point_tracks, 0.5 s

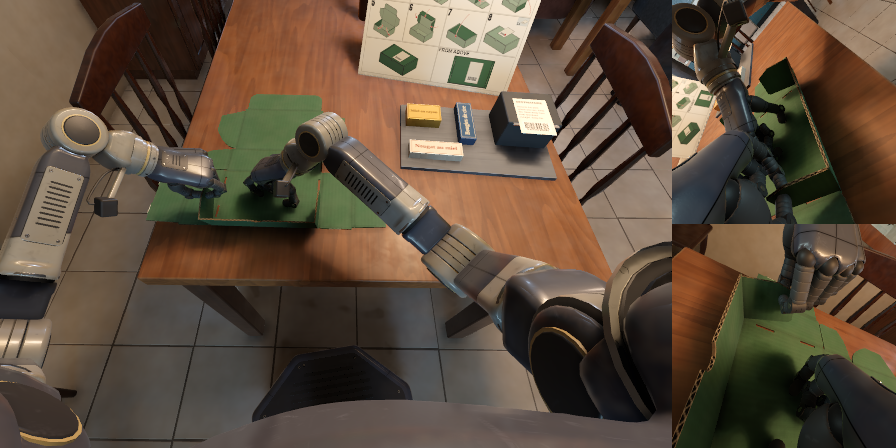R -139 -51 698, -2 57 82, -93 -32 19, 30, tips 16 16 107, 16 79 108, 6 44 74, -10 40 66, -21 39 60. L -261 -57 642, 1 35 94, -99 14 -4, 0, tips 16 -36 105, 20 -50 106, 6 -46 62, -10 -43 56, -22 -41 51. Base. Head -9 60. Camera 1340, 0 -50 -87
0: (264.5, 161.1, 0.600)
1: (283.2, 203.6, 0.693)
2: (263.3, 196.8, 0.703)
3: (0.016, 0.016, 0.107)
4: (0.016, 0.079, 0.108)
5: (0.006, 0.044, 0.074)
6: (-0.010, 0.040, 0.066)
7: (-0.021, 0.039, 0.060)
10: (181.5, 165.1, 0.530)
11: (204.0, 195.9, 0.642)
12: (213.7, 194.6, 0.643)
13: (0.016, -0.036, 0.105)
14: (0.020, -0.050, 0.106)
15: (0.006, -0.046, 0.062)
16: (-0.010, -0.043, 0.056)
17: (-0.022, -0.041, 0.051)
base: (0.000, 0.000, 0.000)
head: (-0.160, 1.052)

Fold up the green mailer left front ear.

0: (266.0, 167.2, 0.613)
1: (286.0, 208.8, 0.705)
2: (264.4, 201.6, 0.717)
3: (0.016, 0.014, 0.108)
4: (0.014, 0.086, 0.111)
10: (187.8, 164.1, 0.552)
11: (208.3, 193.9, 0.665)
12: (217.9, 192.6, 0.666)
13: (0.019, -0.047, 0.099)
14: (0.022, -0.041, 0.100)
16: (-0.010, -0.043, 0.055)
17: (-0.021, -0.041, 0.051)
